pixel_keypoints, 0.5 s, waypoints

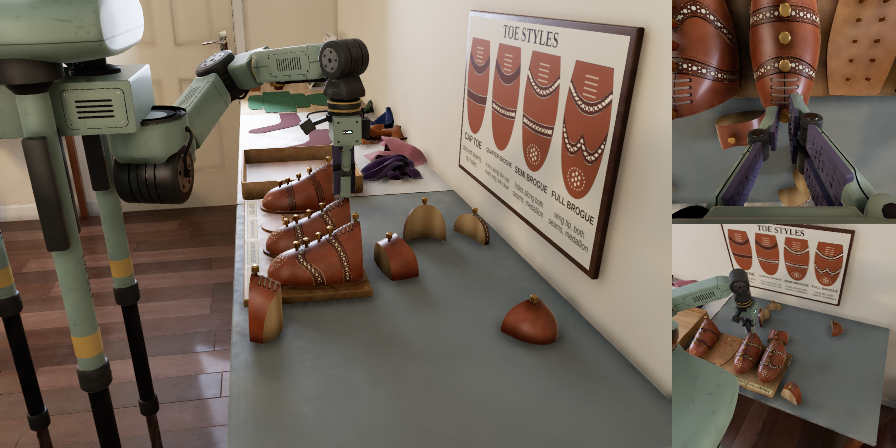R 18 -73 1121, 1 92 39, -13 -39 91, 9. Base. Camera 1312, -1 -92 -39

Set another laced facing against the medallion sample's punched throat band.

R507355501510450493506439507 B500500500
